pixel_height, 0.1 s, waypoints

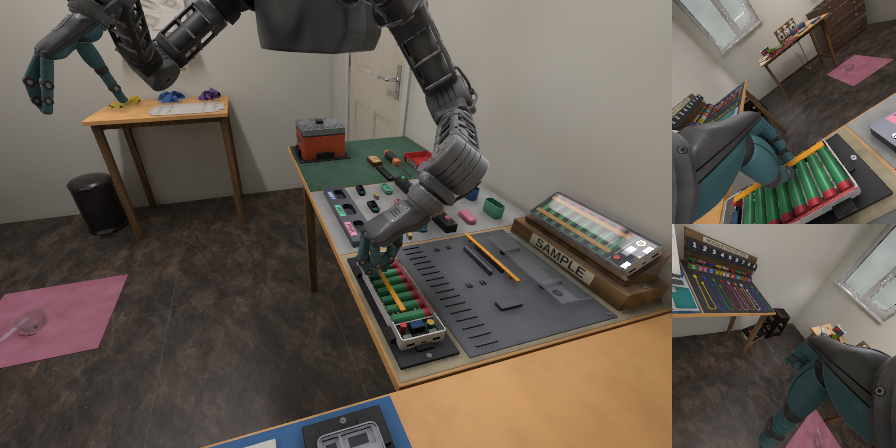R -456 118 611, 0 100 0, -69 0 -73, 96, tips 15 -12 123, 21 106 124, 4 106 125, -13 107 122. L 77 381 459, -5 100 -2, 96 5 29, 5, tips 15 -36 124, 23 -56 125, 6 -57 125, -10 -41 61. Base. Camera 431, 0 53 85, 100 0 0

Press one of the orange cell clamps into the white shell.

R085100313 L377265050500500500495t500497499i500501500m500501500r500500499 B500500500
